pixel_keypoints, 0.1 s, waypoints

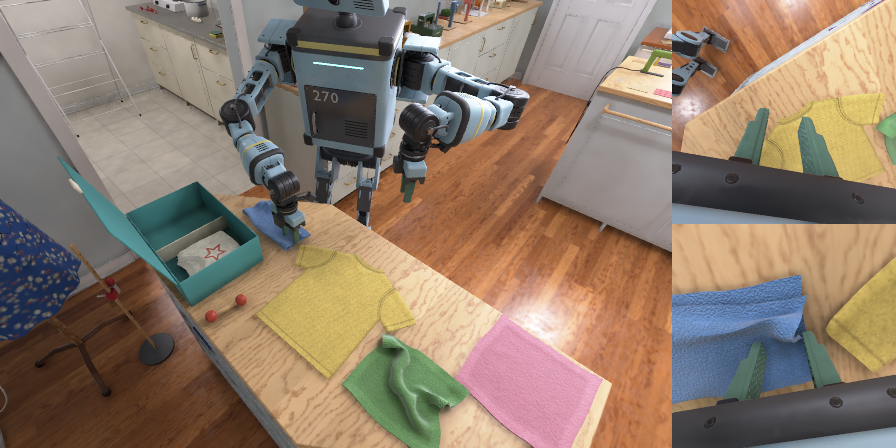R -149 40 1097, 0 71 70, 70 50 -51, 40. L 192 -84 911, 1 71 70, 5 70 -71, 32. Base. Camera 818, 0 -71 -70

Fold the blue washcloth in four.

R451477500450511498459523503 L575397500 B500500500
